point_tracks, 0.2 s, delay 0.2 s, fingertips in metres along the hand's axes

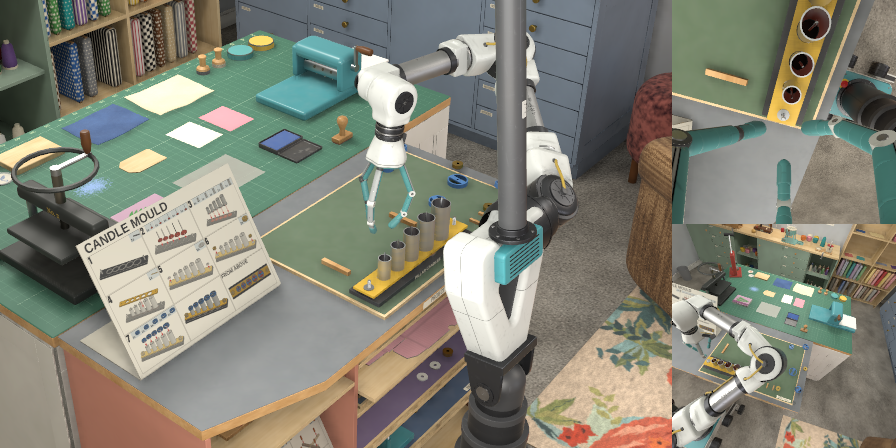R 92 -2 2225, -8 88 47, 59 42 -69, 42, tips 0 -28 199, 24 14 200, -24 14 200. Base. Camera 2275, 1 -83 -55
0: (383.6, 171.7, 2.168)
1: (368.8, 215.8, 2.247)
2: (386.8, 228.1, 2.204)
3 thumb: (0.000, -0.028, 0.199)
4 index: (0.024, 0.014, 0.200)
5 middle: (-0.024, 0.014, 0.200)
base: (0.000, 0.000, 0.000)

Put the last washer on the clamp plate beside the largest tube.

0: (414.4, 150.9, 2.251)
1: (397.1, 195.5, 2.323)
2: (413.8, 206.7, 2.277)
4 index: (0.024, 0.013, 0.200)
